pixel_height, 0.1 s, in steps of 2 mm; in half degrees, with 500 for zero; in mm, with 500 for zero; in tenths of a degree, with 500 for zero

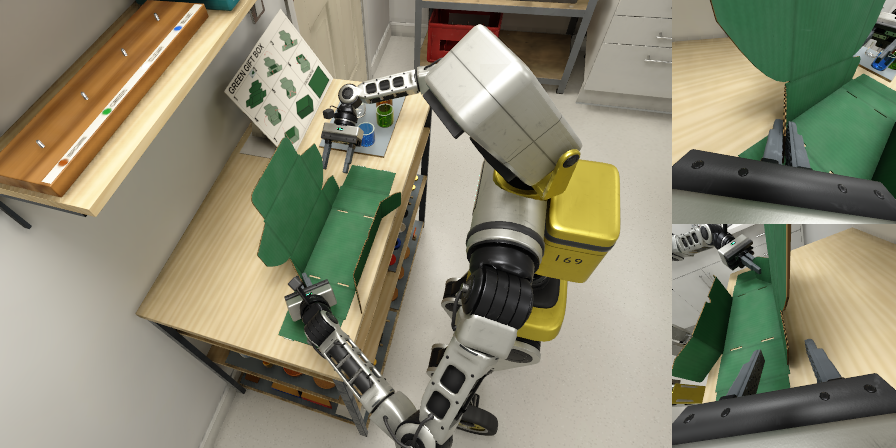R -126 959 859, -29 54 -79, -92 6 38, 57. L -214 991 515, -33 47 82, 93 2 37, 6. Base. Camera 1892, -11 82 56, 99 13 0

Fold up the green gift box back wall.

R326179463477496516489 L302279449498501500499
